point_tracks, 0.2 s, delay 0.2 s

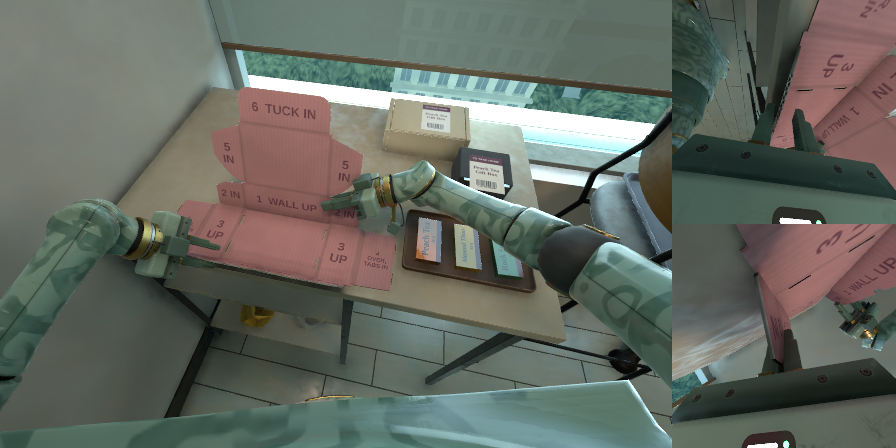R -19 -45 677, -92 17 37, -20 59 -78, 3. L -255 64 606, 50 28 82, 19 -96 21, 26. Base. Camera 583, 0 -57 -82
0: (377.9, 192.1, 0.633)
1: (327.7, 200.3, 0.685)
2: (325.5, 205.7, 0.668)
10: (149.5, 240.8, 0.507)
11: (212.3, 243.6, 0.611)
12: (206.1, 265.7, 0.601)
base: (0.000, 0.000, 0.000)

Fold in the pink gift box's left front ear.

0: (377.7, 192.3, 0.633)
1: (327.6, 200.9, 0.685)
2: (325.6, 205.7, 0.670)
10: (150.9, 240.0, 0.500)
11: (193.9, 242.8, 0.620)
12: (189.4, 258.3, 0.613)
